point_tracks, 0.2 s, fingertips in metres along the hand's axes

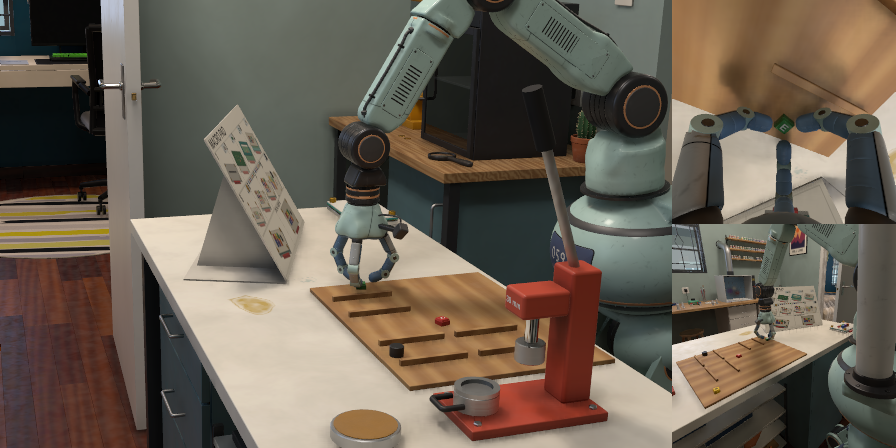R 44 105 1792, -2 96 27, -96 6 -27, 29, tips 0 -23 133, 20 12 133, -20 11 133. Base. Camera 590, 2 -96 -26
0: (361.3, 217.0, 1.760)
1: (372.8, 280.3, 1.799)
2: (346.5, 282.4, 1.786)
3 thumb: (0.000, -0.023, 0.133)
4 index: (0.020, 0.012, 0.133)
5 middle: (-0.020, 0.011, 0.133)
base: (0.000, 0.000, 0.000)

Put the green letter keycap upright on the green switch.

0: (360.8, 221.4, 1.761)
1: (372.1, 284.7, 1.801)
2: (345.9, 286.7, 1.787)
4 index: (0.019, 0.012, 0.132)
5 middle: (-0.020, 0.012, 0.133)
